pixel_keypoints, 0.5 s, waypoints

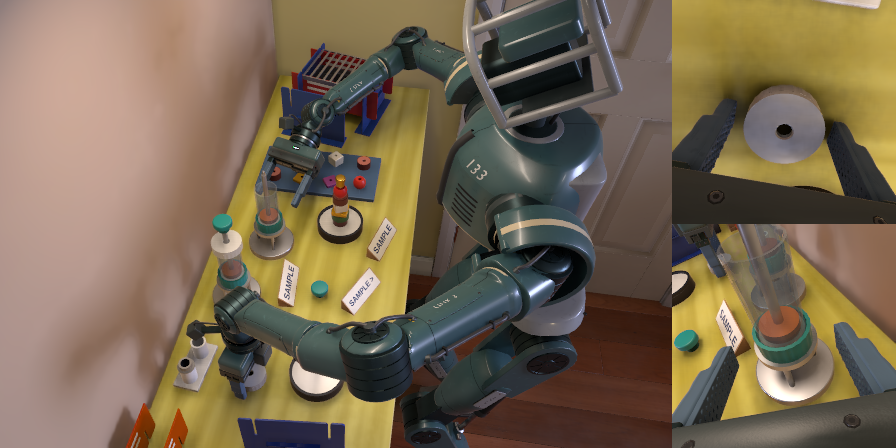R -126 -63 1362, -41 88 -24, -89 -33 31, 78. L -160 280 1176, 0 67 74, 35 -69 63, 74. Base. Camera 1075, 0 -67 -74

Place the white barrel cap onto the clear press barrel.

R464385500 L407670501423697495406746507 B500500500
